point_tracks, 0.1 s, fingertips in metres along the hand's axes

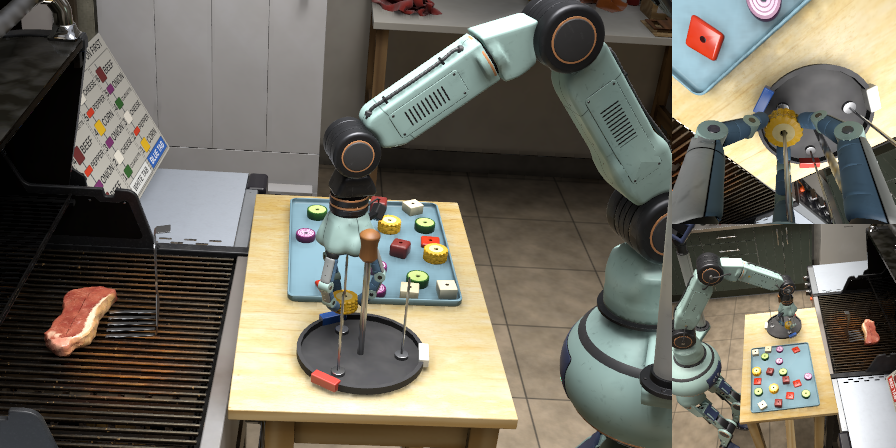R 14 113 1512, -4 90 44, 44 41 -80, 38, tips 0 -28 146, 23 13 147, -24 13 146. Base. Camera 1832, 6 -88 -47
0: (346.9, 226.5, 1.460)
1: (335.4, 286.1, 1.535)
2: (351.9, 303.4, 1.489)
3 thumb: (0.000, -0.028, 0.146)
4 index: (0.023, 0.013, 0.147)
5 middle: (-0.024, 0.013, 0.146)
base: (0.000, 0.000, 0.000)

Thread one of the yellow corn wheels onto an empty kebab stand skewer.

0: (346.9, 226.4, 1.460)
1: (335.6, 286.1, 1.535)
2: (351.8, 303.1, 1.489)
3 thumb: (0.000, -0.029, 0.146)
4 index: (0.024, 0.014, 0.147)
5 middle: (-0.025, 0.014, 0.146)
